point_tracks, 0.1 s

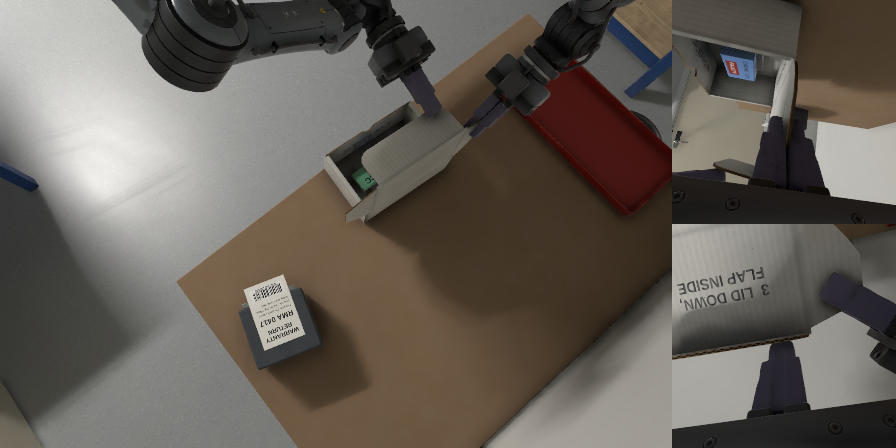R 159 -194 792, 54 84 3, 83 -54 13, 0. L 243 -169 839, -61 63 49, 63 76 -19, 6. Base. Camera 939, 0 -24 -97
0: (392.2, 44.2, 0.788)
1: (426.0, 109.0, 0.790)
2: (435.8, 102.9, 0.793)
10: (528.1, 73.5, 0.781)
11: (478.3, 132.0, 0.837)
12: (468.1, 121.3, 0.842)
base: (0.000, 0.000, 0.000)

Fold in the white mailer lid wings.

0: (392.4, 45.8, 0.790)
1: (426.1, 110.5, 0.793)
2: (435.7, 104.4, 0.795)
10: (528.3, 73.4, 0.781)
11: (477.1, 130.7, 0.837)
12: (469.3, 122.5, 0.840)
